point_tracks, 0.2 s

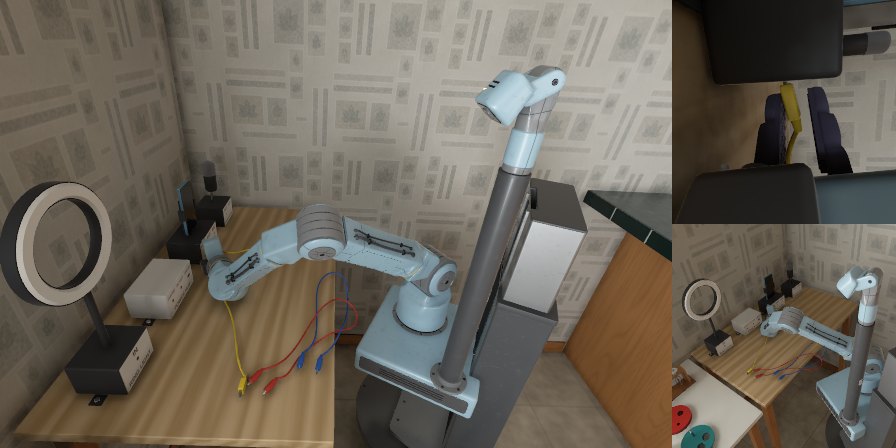R -378 82 1026, -53 -38 76, -7 -88 -48, 18. Base. Camera 631, 5 -87 -49
0: (220.5, 269.3, 0.935)
1: (211.3, 255.4, 1.035)
2: (208.3, 245.0, 1.017)
base: (0.000, 0.000, 0.000)

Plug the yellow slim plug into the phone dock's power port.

0: (220.6, 269.5, 0.936)
1: (211.4, 255.6, 1.036)
2: (208.3, 245.2, 1.018)
